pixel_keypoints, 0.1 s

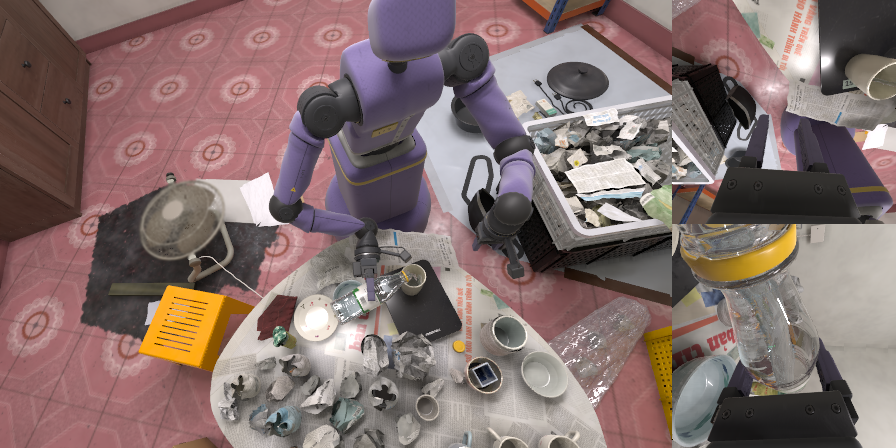R 88 184 800, 4 95 -30, -9 -30 -95, 60. L 358 52 761, 13 45 88, -99 5 12, 34. Camera 944, -13 -46 -88

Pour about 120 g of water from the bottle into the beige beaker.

R530538500533609493534605505 L664497500
